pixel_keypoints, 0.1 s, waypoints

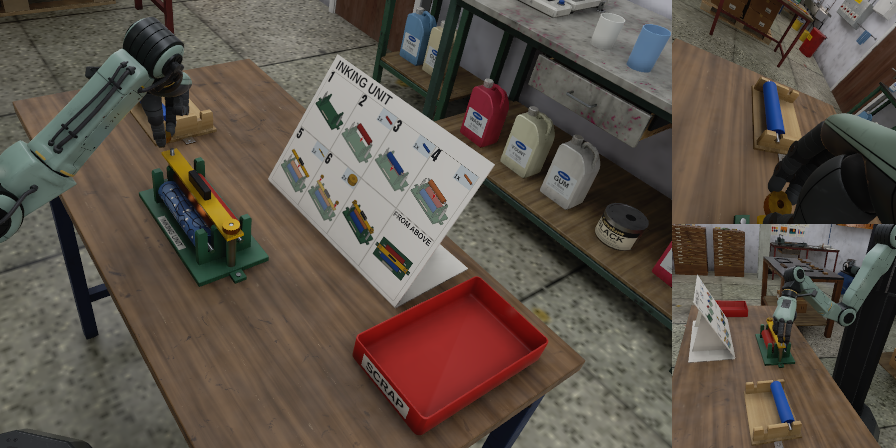R -332 -176 1116, -12 75 66, -8 -67 74, 19, tips 20 35 148, 31 73 150, 8 73 150, -14 51 67. Camera 776, 12 -75 -66

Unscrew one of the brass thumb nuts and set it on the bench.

R315271504319361509323351499t503527491i497485494m499485493r500500500
